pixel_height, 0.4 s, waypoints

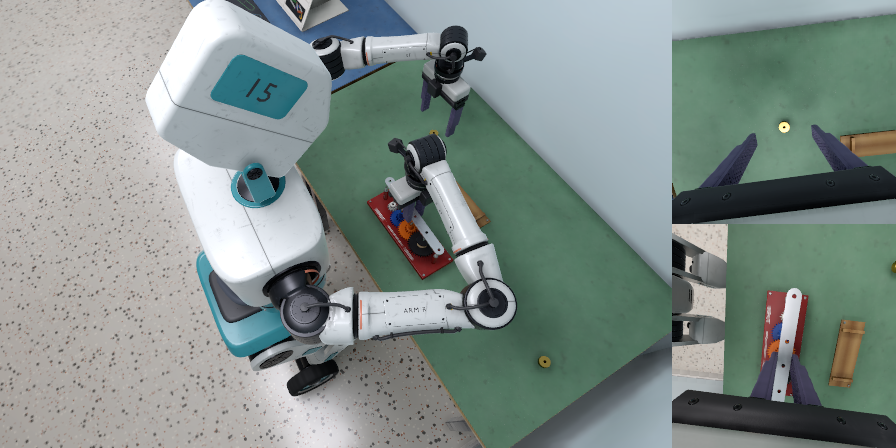R 128 955 481, 0 100 1, 88 0 48, 23. L 221 980 789, 0 100 -1, 54 -1 -84, 100. Base. Camera 1056, -6 90 43, 100 7 0

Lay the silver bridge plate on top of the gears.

R410214095500497500477 L436118076 B500500500
